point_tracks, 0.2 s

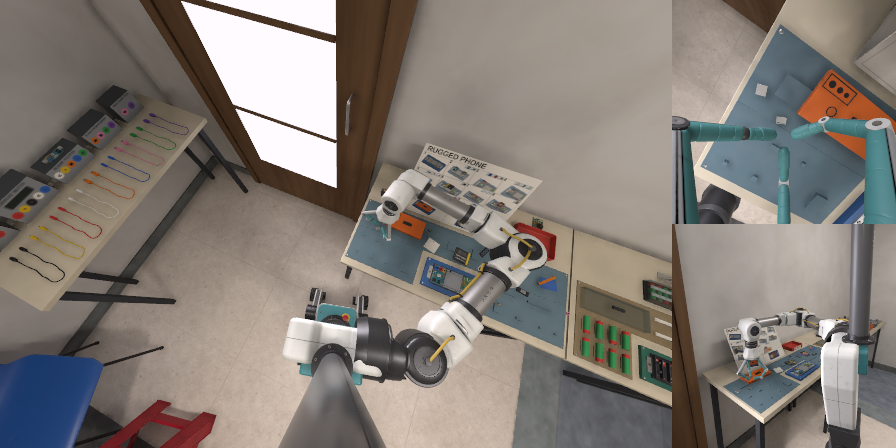R 191 13 968, 1 33 94, 94 33 -12, 21, tips 0 -17 167, 15 9 168, -14 8 168. Base. Camera 947, 0 -36 -93
0: (384.9, 216.1, 0.855)
1: (374.6, 224.5, 0.971)
2: (383.8, 227.6, 0.966)
3: (0.000, -0.017, 0.167)
4: (0.015, 0.009, 0.168)
5: (-0.014, 0.008, 0.168)
base: (0.000, 0.000, 0.000)

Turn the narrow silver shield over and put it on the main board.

0: (384.1, 215.6, 0.858)
1: (375.0, 222.5, 0.976)
2: (382.4, 228.7, 0.967)
4: (0.015, 0.009, 0.167)
5: (-0.015, 0.009, 0.167)
